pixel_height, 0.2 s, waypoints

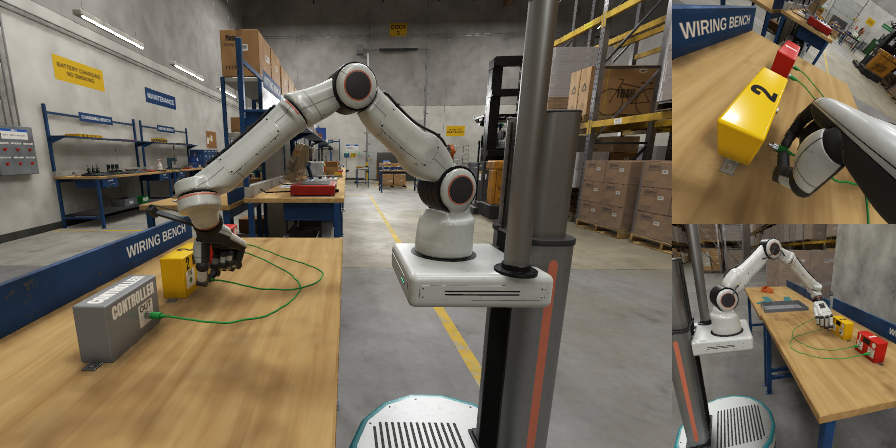R -338 333 857, -16 99 2, 12 0 99, 0, tips 25 52 153, 26 80 156, 9 64 89, -14 61 80, -31 60 72. Base. Camera 362, 0 20 98, 100 0 0

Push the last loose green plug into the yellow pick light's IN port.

R207283028500500500501t503522489i504480488m500499501r500500500l501500500 B500500500
